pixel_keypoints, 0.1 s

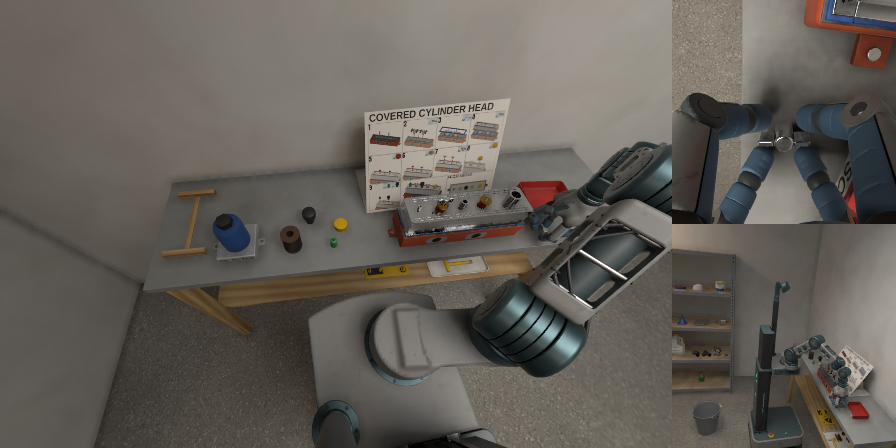R 633 18 783, 0 53 85, 53 -72 45, 34, tips 0 -27 157, 27 0 157, 0 26 158, -26 0 158. Base. Head -10 58. Camera 697, 0 -53 -85

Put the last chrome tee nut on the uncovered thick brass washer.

R738473499706515502709500497t500502500i497500500m500497500r503500500 B500500500
